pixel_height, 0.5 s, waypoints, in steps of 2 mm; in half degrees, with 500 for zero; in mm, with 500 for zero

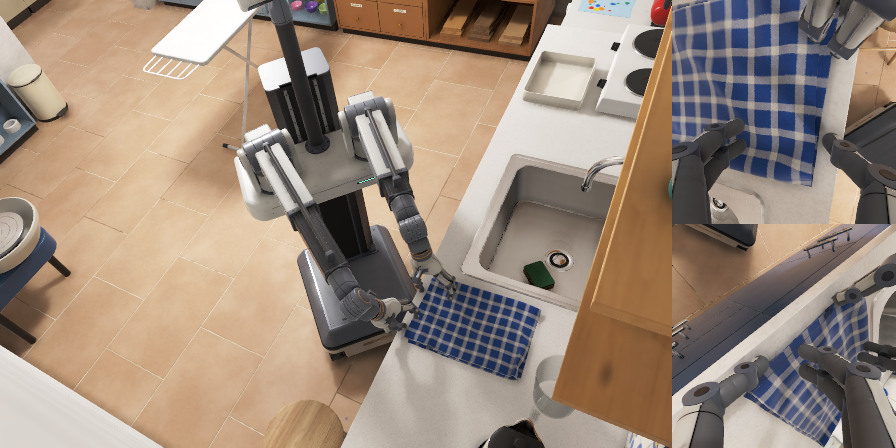R -35 1395 708, 51 84 21, 69 -54 49, 30, tips 0 -24 145, 12 23 147, -12 23 147. L 55 1387 790, 20 95 -26, -86 29 42, 80, tips 0 49 146, 12 -48 147, -12 -48 147. Camera 2336, -14 78 61, 98 17 0

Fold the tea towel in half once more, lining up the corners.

R411320470500500500499t500500500i500500500m500500500 L435290474500500500501t500500500i500501500m500499500
